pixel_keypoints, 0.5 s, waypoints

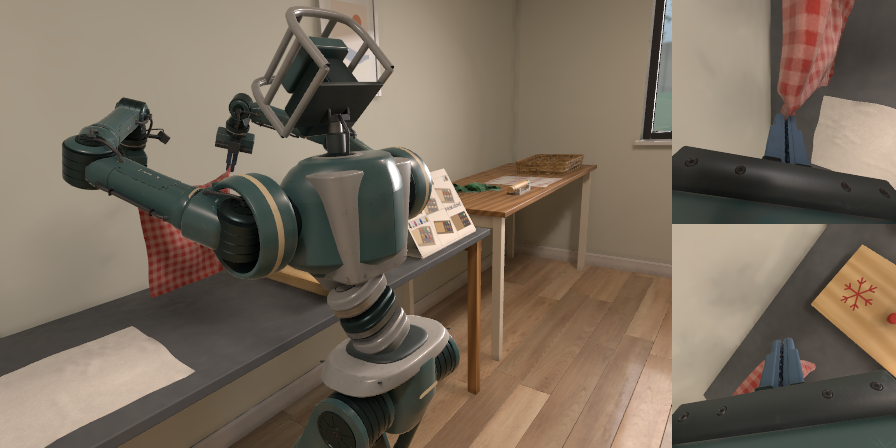R -334 -180 1379, -29 77 57, 95 17 25, 2. L -543 -100 1155, -27 80 54, 54 59 -60, 2. Base. Camera 1336, -8 -97 -25

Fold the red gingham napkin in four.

R400364502389413498399414506 L296381499296444501295440497 B500500500
